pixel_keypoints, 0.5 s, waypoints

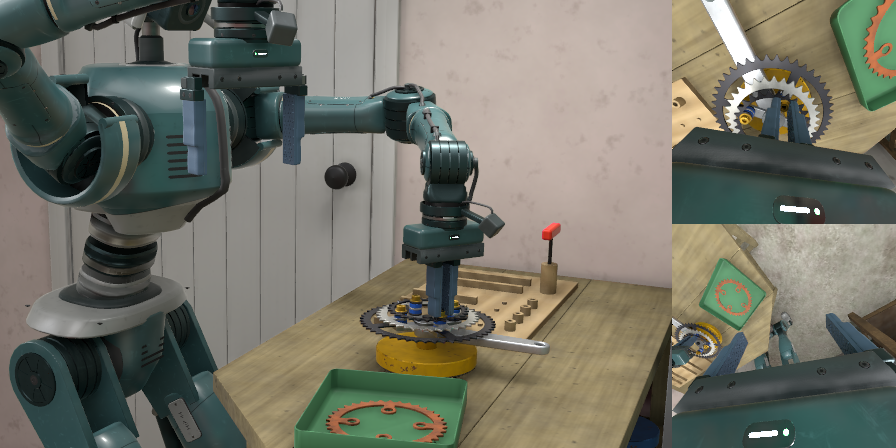R -92 -69 1003, -1 98 21, -74 13 -66, 110. L 151 119 1394, -2 98 19, -86 8 -50, 12. Base. Camera 1339, 1 -98 -20

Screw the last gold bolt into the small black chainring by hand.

R410224501 L606499500597620509610623491
